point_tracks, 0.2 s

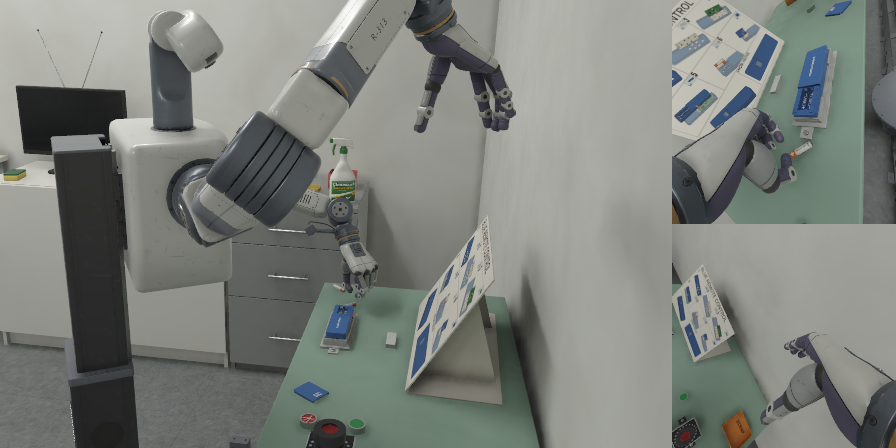R 171 -143 927, -3 95 31, 91 -10 39, 96, tips 15 -12 123, 21 106 124, 4 106 125, -13 107 122, -28 104 102. L 48 188 1703, -3 95 31, -52 -28 81, 9, tips 18 -30 106, 17 -65 108, 7 -43 74, -10 -40 66, -21 -39 60. Base. Camera 733, 3 -95 -31
0: (463.3, 32.9, 0.889)
1: (420.5, 123.1, 0.904)
2: (489.8, 119.7, 0.949)
3: (0.015, -0.012, 0.123)
4: (0.021, 0.106, 0.124)
5: (0.004, 0.106, 0.125)
6: (-0.013, 0.107, 0.122)
7: (-0.028, 0.104, 0.102)
10: (355.1, 251.9, 1.666)
11: (350.4, 293.3, 1.715)
12: (356.5, 297.5, 1.691)
13: (0.018, -0.030, 0.106)
14: (0.017, -0.065, 0.108)
15: (0.007, -0.043, 0.074)
16: (-0.010, -0.040, 0.066)
17: (-0.021, -0.039, 0.060)
base: (0.000, 0.000, 0.000)

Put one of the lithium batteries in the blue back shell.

0: (463.7, 33.2, 0.890)
1: (420.9, 123.4, 0.904)
2: (490.1, 120.0, 0.949)
10: (354.5, 253.9, 1.667)
11: (349.8, 295.2, 1.716)
12: (355.9, 299.3, 1.692)
13: (0.017, -0.030, 0.106)
14: (0.018, -0.065, 0.108)
17: (-0.021, -0.039, 0.059)
